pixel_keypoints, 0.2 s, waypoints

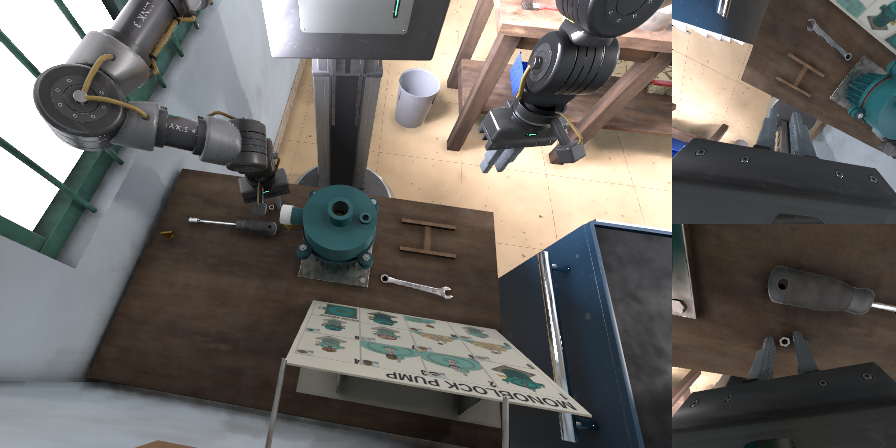R -172 -48 854, -1 45 90, -96 25 -14, 26. L 290 -109 592, -2 45 89, -99 10 -7, 18. Base. Camera 758, 1 -45 -89

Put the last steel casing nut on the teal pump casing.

R426433499438470497431473502 L691338500 B500500500
